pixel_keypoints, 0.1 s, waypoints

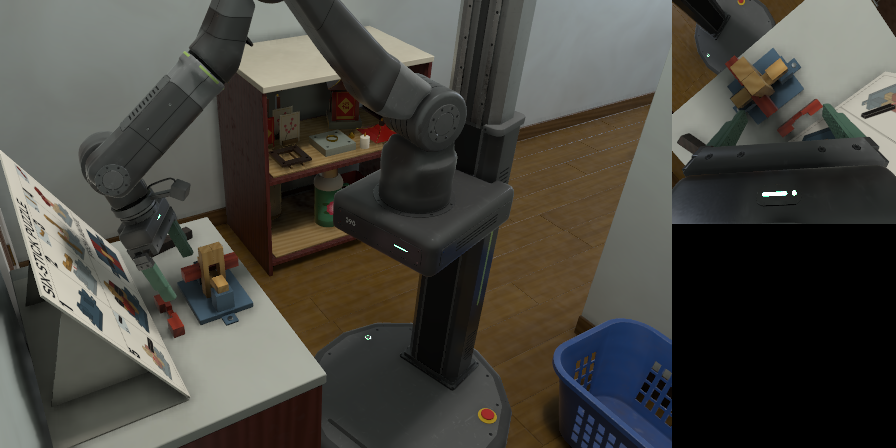R -270 79 1045, 34 79 51, -4 55 -83, 110. Camera 738, 3 -83 -55

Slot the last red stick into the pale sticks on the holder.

R306516485327564494339632501
